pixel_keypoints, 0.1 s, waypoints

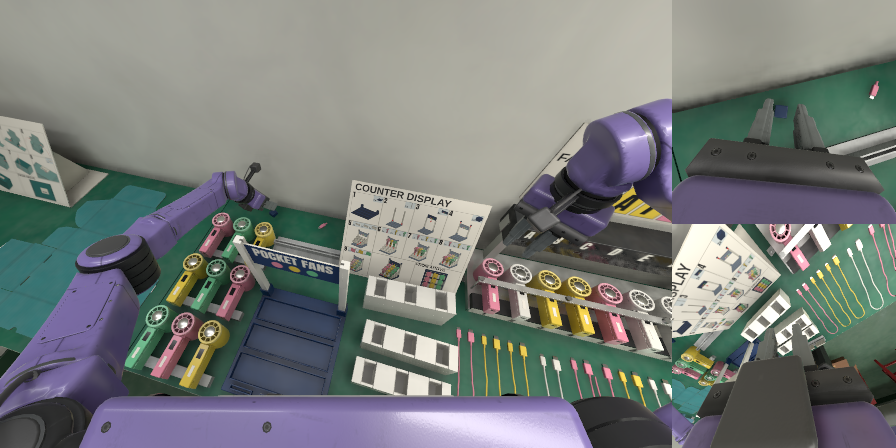R 329 34 453, -1 58 81, 69 59 -42, 24. L -237 -73 905, 33 16 93, 78 51 -36, 31. Base. Head 0 54. Camera 761, 0 -58 -81

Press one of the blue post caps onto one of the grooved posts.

R733461502671517501695539502 L411454500 B500500500 E502497
